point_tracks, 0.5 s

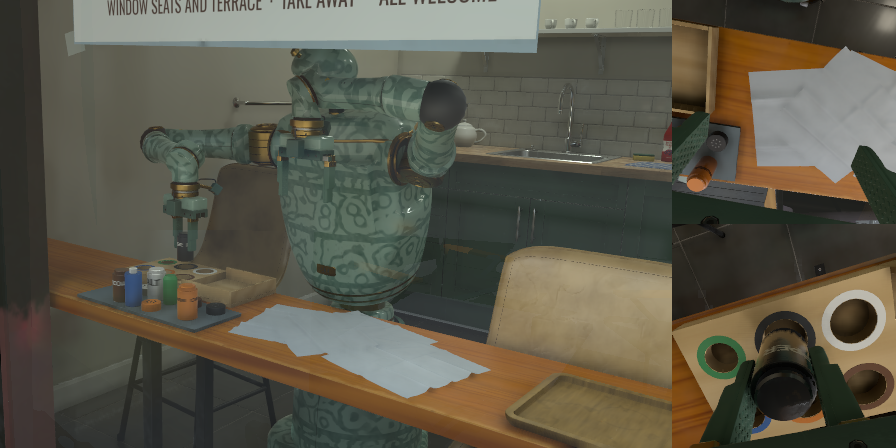R -368 50 1752, -4 98 19, 79 15 -60, 39. L -64 -64 1491, -4 98 19, 79 14 -60, 110. Base. Camera 474, 4 -98 -19
0: (184.2, 194.9, 1.729)
1: (176.3, 241.5, 1.770)
2: (192.2, 245.5, 1.734)
10: (305.6, 134.2, 1.468)
11: (328.5, 196.0, 1.452)
12: (280.8, 188.6, 1.530)
base: (0.000, 0.000, 0.000)

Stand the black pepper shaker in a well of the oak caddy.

0: (184.7, 203.3, 1.732)
1: (178.1, 249.9, 1.770)
2: (191.3, 253.4, 1.741)
10: (305.7, 134.1, 1.469)
11: (328.6, 195.9, 1.452)
12: (280.9, 188.5, 1.530)
